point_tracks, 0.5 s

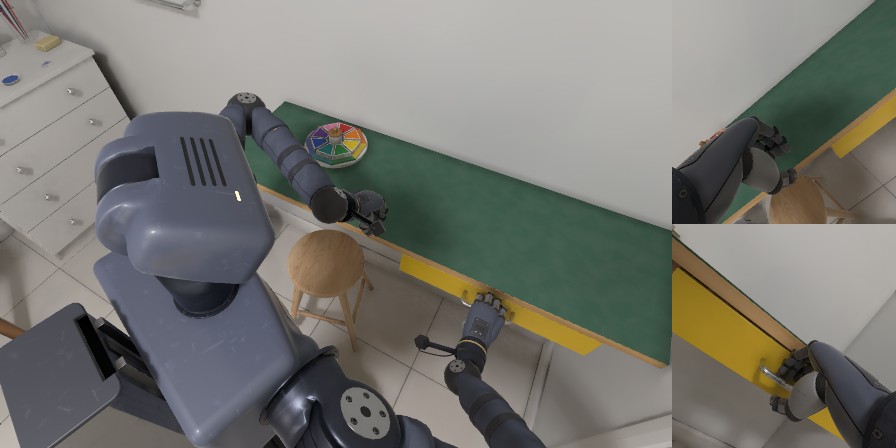R 355 214 930, 37 1 93, 35 -93 -13, 31, tips 15 23 124, 21 70 125, 4 69 125, -13 71 122, -27 73 109. L 94 5 920, 16 56 81, -61 70 -36, 25, tips 15 -27 125, 21 -67 125, 4 -67 125, -13 -67 122, -28 -69 109. Base. Camera 1643, -5 -60 -80
0: (475.5, 319.2, 0.818)
1: (472.5, 317.3, 0.933)
2: (480.7, 299.0, 0.926)
3: (0.015, 0.023, 0.124)
4: (0.021, 0.070, 0.125)
5: (0.004, 0.069, 0.125)
6: (-0.013, 0.071, 0.122)
7: (-0.027, 0.073, 0.109)
10: (368.6, 194.9, 0.822)
11: (367.6, 231.3, 0.912)
12: (378.0, 218.5, 0.928)
13: (0.015, -0.027, 0.125)
14: (0.021, -0.067, 0.125)
15: (0.004, -0.067, 0.125)
16: (-0.013, -0.067, 0.122)
17: (-0.028, -0.069, 0.109)
base: (0.000, 0.000, 0.000)

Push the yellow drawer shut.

0: (476.9, 322.0, 0.782)
1: (472.2, 320.4, 0.898)
2: (482.0, 299.3, 0.891)
4: (0.021, 0.069, 0.125)
5: (0.004, 0.080, 0.127)
10: (368.6, 194.8, 0.823)
11: (367.5, 231.2, 0.912)
12: (378.0, 218.4, 0.929)
14: (0.021, -0.067, 0.126)
17: (-0.028, -0.068, 0.109)
